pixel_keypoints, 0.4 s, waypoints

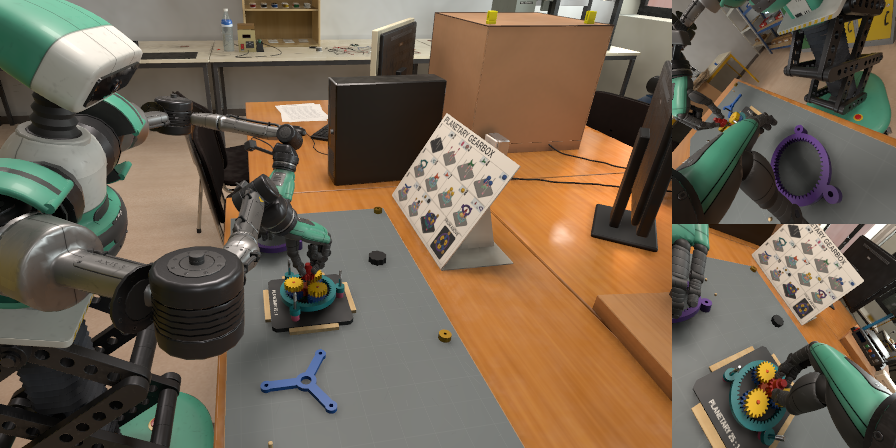R -56 90 952, 2 88 47, 82 -28 50, 9, tips 17 34 125, 23 60 126, 6 55 124, -10 43 56, -22 42 51. L -161 -1 1178, -2 87 49, 24 -47 85, 96, tips 15 32 111, 21 -125 111, 4 -126 113, -13 -126 109, -29 -121 89. Base. Camera 1377, 2 -87 -49

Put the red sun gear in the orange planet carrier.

R470489501468568504476564500t500512496i499494498m500495497r500499500l501499500 L434433500t500500500i500501500m500500500r500500500l500499499 B500500500
